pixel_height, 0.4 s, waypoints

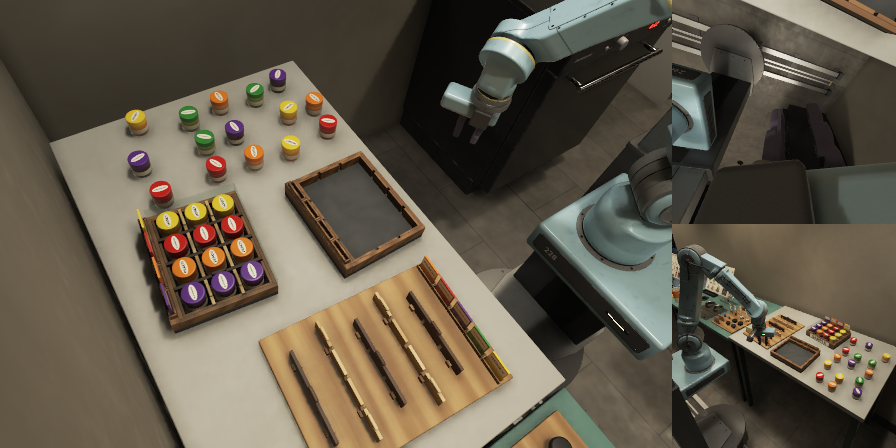R 324 663 648, 0 100 0, -90 0 44, 23. Base. Camera 861, 8 84 54, 100 -9 0

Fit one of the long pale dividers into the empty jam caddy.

R453201157499456500500
